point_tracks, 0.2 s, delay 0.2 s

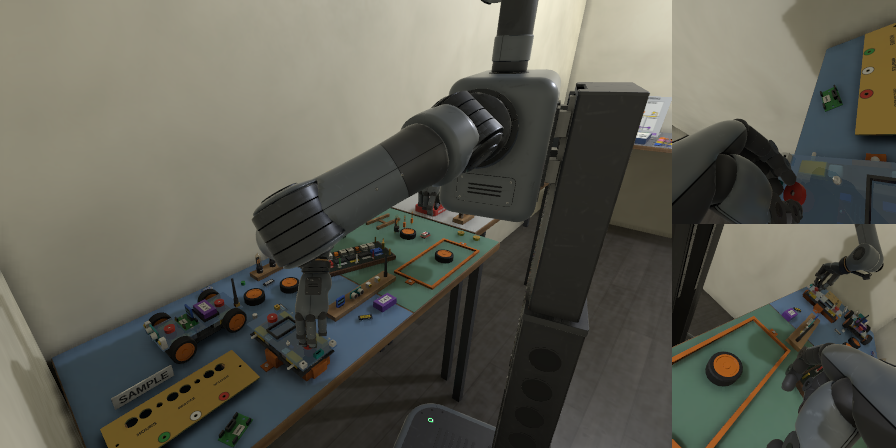R 333 -41 1270, 4 91 42, -59 35 -72, 31, tips 17 14 109, 27 79 110, 6 44 75, -13 40 67. L -59 241 792, 3 90 43, 3 -43 90, 15, tips 17 -31 124, 25 -63 125, 6 -62 125, -13 -41 67. Base. Camera 632, -4 -91 -42
0: (433.6, 178.1, 1.220)
1: (433.9, 208.9, 1.288)
2: (427.9, 213.7, 1.251)
3: (0.017, 0.014, 0.109)
4: (0.027, 0.079, 0.110)
5: (0.006, 0.044, 0.075)
6: (-0.013, 0.040, 0.067)
10: (304.4, 288.5, 0.740)
11: (308.7, 328.7, 0.807)
12: (307.2, 340.0, 0.776)
13: (0.017, -0.031, 0.124)
14: (0.025, -0.063, 0.125)
15: (0.006, -0.062, 0.125)
16: (-0.013, -0.041, 0.067)
base: (0.000, 0.000, 0.000)

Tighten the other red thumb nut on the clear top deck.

0: (433.5, 178.1, 1.220)
1: (433.8, 208.9, 1.288)
2: (427.8, 213.8, 1.251)
3: (0.017, 0.013, 0.109)
4: (0.027, 0.079, 0.111)
10: (303.5, 284.2, 0.732)
11: (303.3, 325.6, 0.799)
12: (311.0, 335.6, 0.770)
13: (0.016, -0.030, 0.124)
14: (0.025, -0.061, 0.124)
15: (0.006, -0.065, 0.126)
